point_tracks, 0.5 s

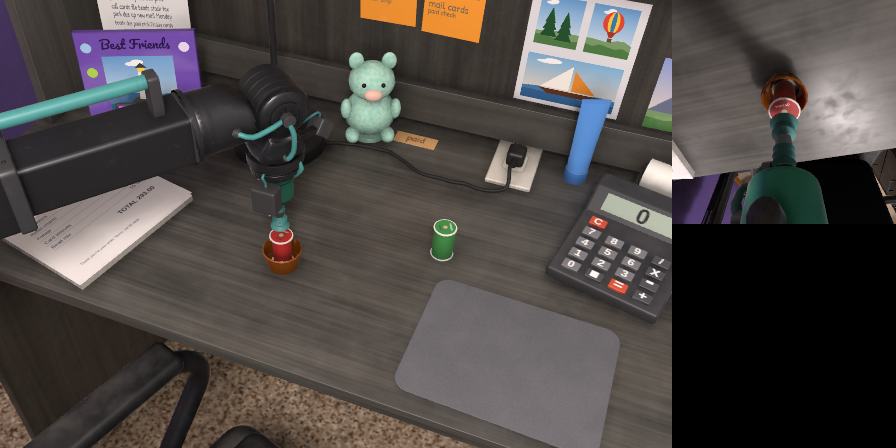R -73 2 962, 0 72 69, 93 26 -27, 40. Camera 738, 0 -72 -69
0: (274.2, 151.7, 0.880)
1: (258.6, 218.3, 0.970)
2: (300.2, 230.2, 0.954)

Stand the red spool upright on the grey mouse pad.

0: (274.5, 164.3, 0.893)
1: (272.7, 232.7, 0.978)
2: (286.3, 236.6, 0.973)
